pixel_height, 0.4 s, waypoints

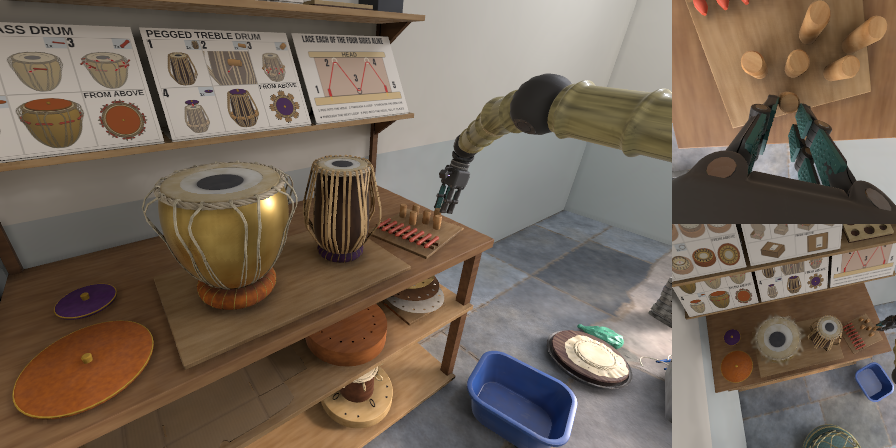R 406 513 1142, -20 98 -6, -28 0 96, 26. Base. Camera 581, 0 46 89, 100 -1 0

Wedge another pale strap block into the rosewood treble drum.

R444202081500500500488 B500500500
